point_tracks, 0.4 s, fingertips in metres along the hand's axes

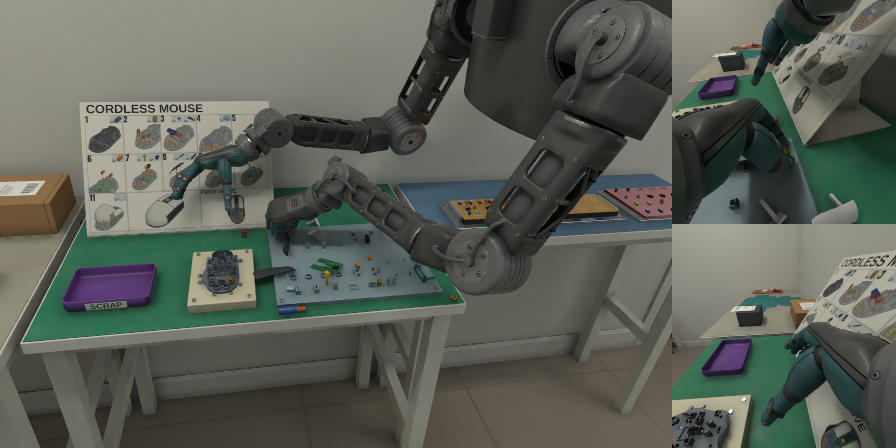R -288 -52 1040, -24 96 -10, -97 -24 4, 96, tips 15 -12 123, 21 106 124, 4 106 125, -13 107 122. L -126 4 1118, -22 50 84, 96 -2 26, 9, tips 15 -30 125, 15 -64 125, 7 -43 74, -10 -40 66. Base. Camera 587, 5 -86 -50
0: (216.4, 146.0, 1.053)
1: (227.4, 205.1, 1.038)
2: (175.8, 192.4, 1.042)
3 thumb: (0.015, -0.012, 0.123)
4 index: (0.021, 0.106, 0.124)
5 middle: (0.004, 0.106, 0.125)
6 ring: (-0.013, 0.107, 0.122)
10: (287.7, 196.7, 1.017)
11: (287.0, 224.7, 1.122)
12: (274.5, 225.1, 1.114)
13 thumb: (0.015, -0.030, 0.125)
14 index: (0.015, -0.064, 0.125)
15 middle: (0.007, -0.043, 0.074)
16 ring: (-0.010, -0.040, 0.066)
base: (0.000, 0.000, 0.000)

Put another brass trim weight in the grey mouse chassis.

0: (216.4, 146.0, 1.052)
1: (227.3, 205.1, 1.038)
2: (175.8, 192.4, 1.042)
10: (287.5, 196.7, 1.017)
11: (284.9, 224.7, 1.120)
12: (276.3, 225.0, 1.115)
13 thumb: (0.015, -0.036, 0.125)
14 index: (0.015, -0.059, 0.125)
